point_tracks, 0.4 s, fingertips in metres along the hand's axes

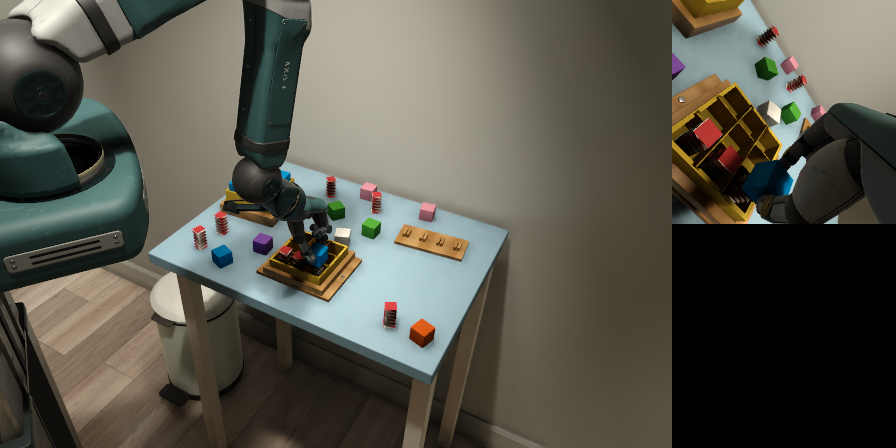R -36 46 1054, 20 85 49, 49 -52 70, 15, tips 14 25 124, 15 66 125, 6 44 68. Base. Camera 743, 2 -81 -59
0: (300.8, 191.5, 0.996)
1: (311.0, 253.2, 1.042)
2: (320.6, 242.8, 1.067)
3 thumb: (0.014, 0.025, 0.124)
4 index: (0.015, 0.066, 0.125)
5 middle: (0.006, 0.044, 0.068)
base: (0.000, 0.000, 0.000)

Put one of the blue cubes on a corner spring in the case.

0: (299.7, 201.9, 1.009)
1: (312.2, 260.1, 1.060)
2: (317.6, 254.2, 1.074)
3 thumb: (0.015, 0.029, 0.124)
4 index: (0.015, 0.062, 0.124)
